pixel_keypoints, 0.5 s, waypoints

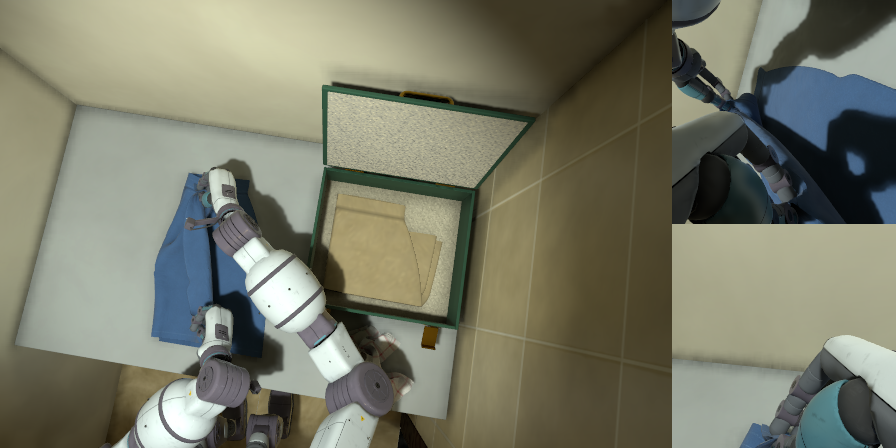R -348 -88 1253, -59 3 81, 17 -97 16, 0, tips 20 47 153, 29 66 154, 6 64 154. L -334 255 1180, -64 15 76, -16 93 -32, 0, tips 23 -55 152, 31 -74 154, 6 -54 151. Base. Camera 1330, 0 -15 -99

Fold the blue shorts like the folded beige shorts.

R397447521374457513376446513t505531487i499480491m501492496 L410662536378664519381648521t502475488i499517493m500503498 B500500500
